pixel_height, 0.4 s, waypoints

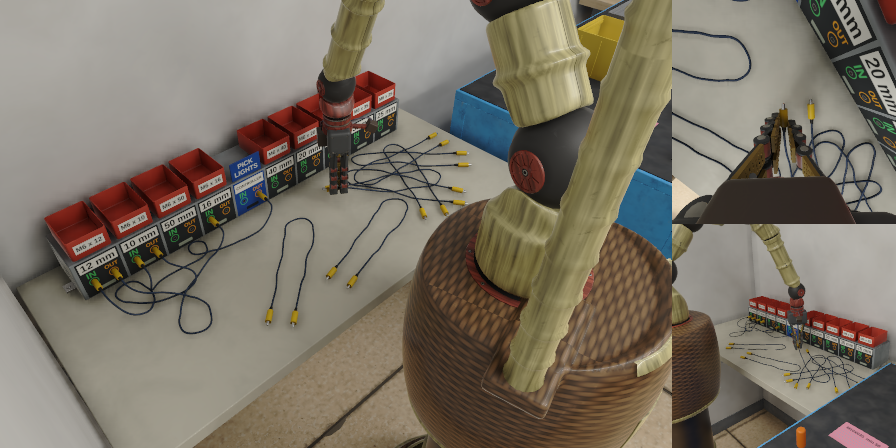R -9 828 1049, 0 100 1, -13 -1 99, 11. Base. Camera 883, -1 68 74, 100 2 0

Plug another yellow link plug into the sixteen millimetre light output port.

R308188076499537500490 B500500500
